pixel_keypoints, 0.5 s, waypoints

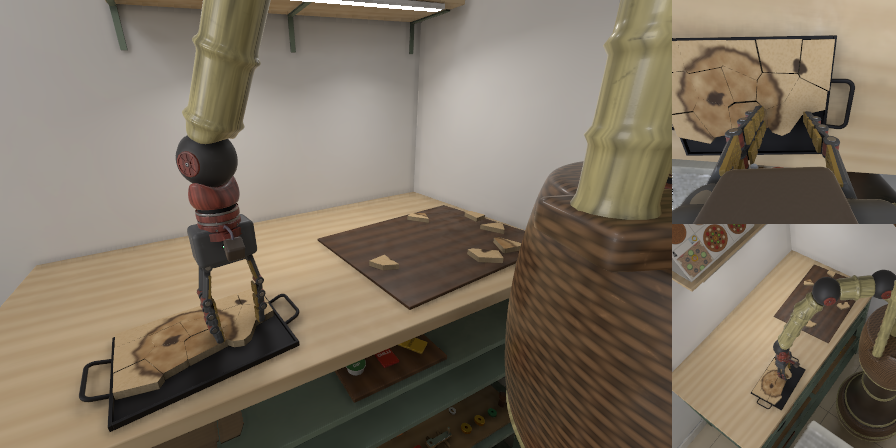R -171 165 558, 5 93 36, 83 -24 50, 63. Base. Camera 385, -5 -93 -36

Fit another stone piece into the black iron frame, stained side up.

R396527500384635498429607502 B500500500
